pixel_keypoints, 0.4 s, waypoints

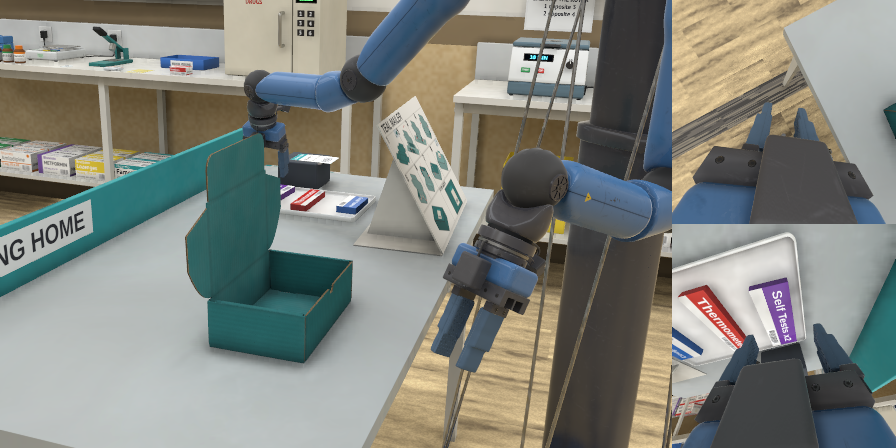R -172 -141 1900, 3 81 59, -93 -20 31, 80. L 142 152 897, -41 91 3, -55 -27 79, 34. Base. Camera 546, 2 -95 -31

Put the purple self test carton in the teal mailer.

R433350508453418509418405508 L660552500 B500500500
